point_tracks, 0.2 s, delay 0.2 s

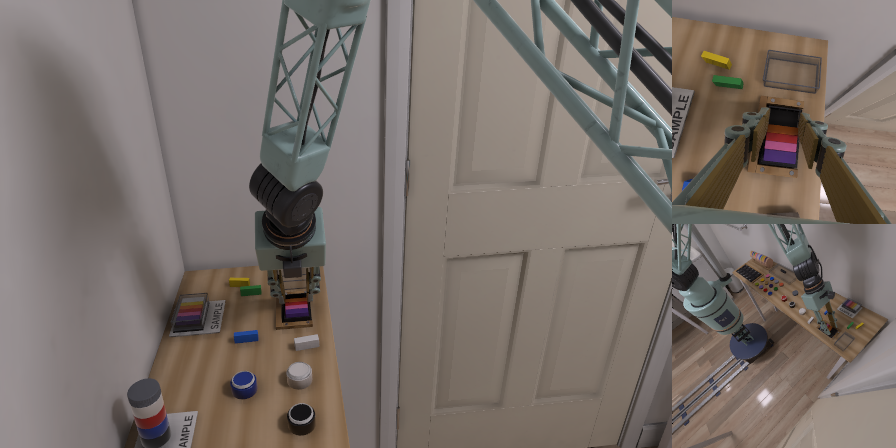R -85 141 1017, -3 57 82, 99 -7 8, 45. Camera 618, -3 -90 -44
0: (291.8, 261.3, 0.918)
1: (278.9, 291.3, 1.014)
2: (309.9, 288.8, 1.020)

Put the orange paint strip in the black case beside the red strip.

0: (291.8, 261.4, 0.918)
1: (274.8, 291.7, 1.014)
2: (314.0, 288.6, 1.020)
